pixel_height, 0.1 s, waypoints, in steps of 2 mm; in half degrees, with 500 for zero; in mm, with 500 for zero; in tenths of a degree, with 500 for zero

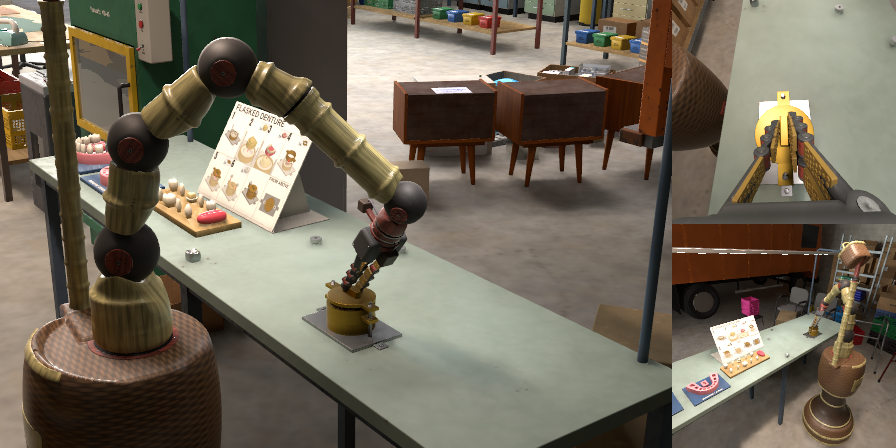R 35 818 1859, -35 80 48, 82 1 57, 13. Base. Camera 1786, 0 35 94, 100 0 0

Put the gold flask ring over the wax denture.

R351281484500500499487 B500500500
